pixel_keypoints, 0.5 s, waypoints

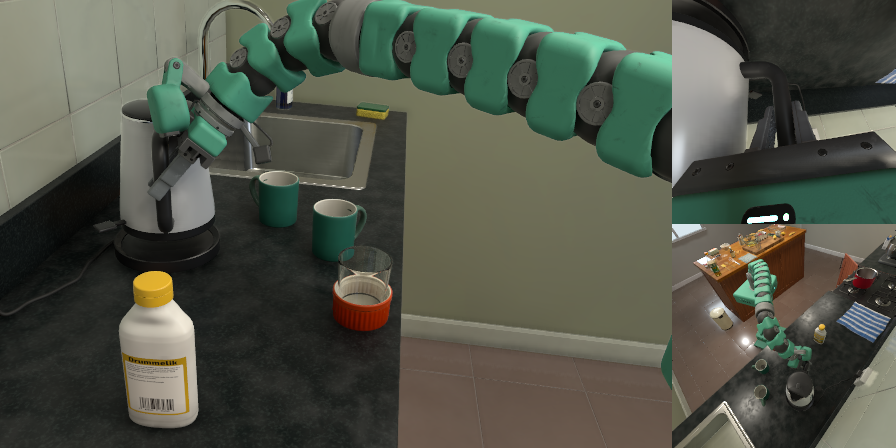R -254 -54 842, -66 73 14, 26 40 -88, 23. Camera 512, 6 -89 -44

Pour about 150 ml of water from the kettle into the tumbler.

R402305407342403402343410424
